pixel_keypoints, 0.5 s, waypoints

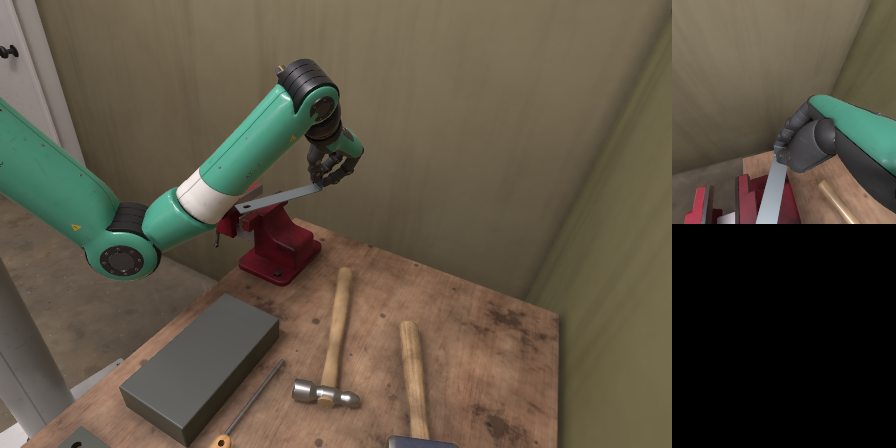R -32 -102 796, -38 53 76, 84 -14 52, 0, tips 21 48 153, 34 65 154, 9 68 154. Camera 1454, 8 -83 -55

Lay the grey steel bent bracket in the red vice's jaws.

R466344628441407591446404596t505525490i497488495m499491495
